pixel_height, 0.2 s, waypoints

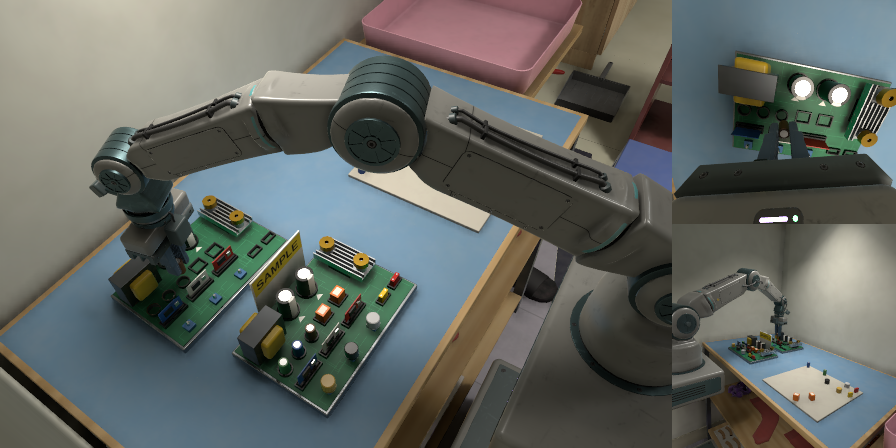R -301 701 533, 1 100 0, 35 -1 94, 14. Base. Camera 774, -5 76 65, 100 6 0

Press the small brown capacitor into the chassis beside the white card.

R176269057499501501486 B500500500
